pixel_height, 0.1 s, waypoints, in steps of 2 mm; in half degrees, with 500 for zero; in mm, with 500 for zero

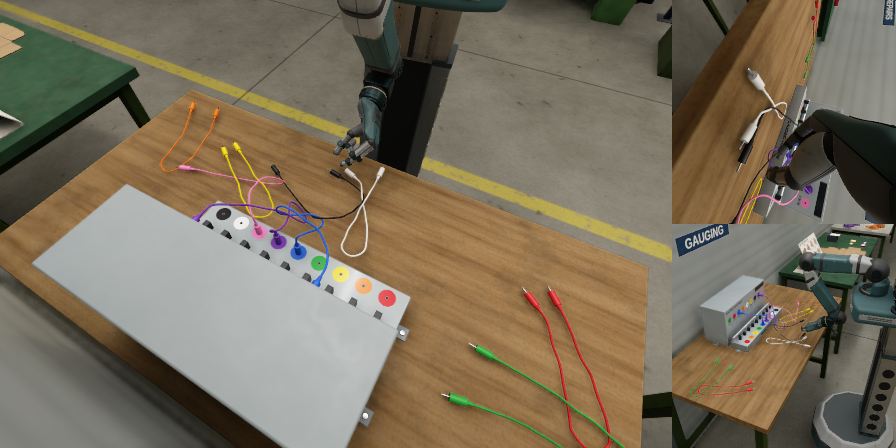R 9 562 568, -76 56 -31, 38 0 -92, 13, tips 15 27 125, 15 66 126, 7 44 74. Camera 1447, -1 83 55, 100 1 0

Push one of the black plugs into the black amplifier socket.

R341154444501500499499t501499500i501500500m500500500
